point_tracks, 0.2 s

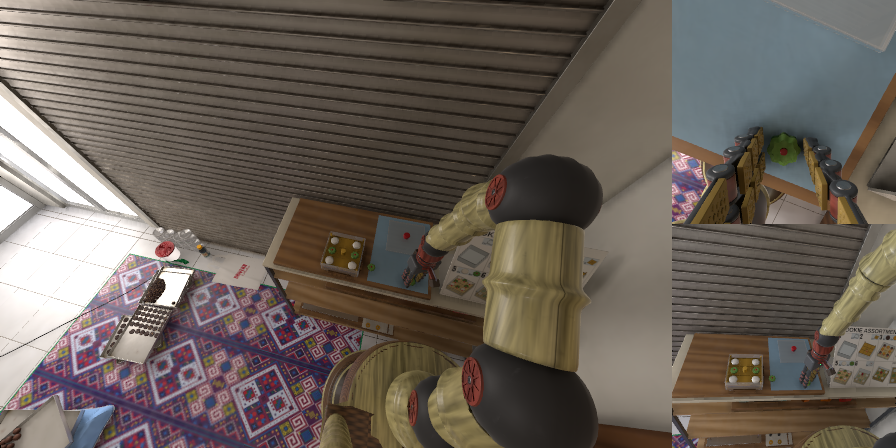R 295 213 940, 1 57 82, 98 -18 11, 38. Base. Camera 945, -1 -56 -83
0: (420.4, 265.1, 0.841)
1: (404.5, 280.0, 0.937)
2: (418.8, 276.9, 0.943)
base: (0.000, 0.000, 0.000)

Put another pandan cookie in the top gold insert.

0: (420.4, 265.1, 0.841)
1: (405.6, 279.7, 0.937)
2: (417.7, 277.1, 0.943)
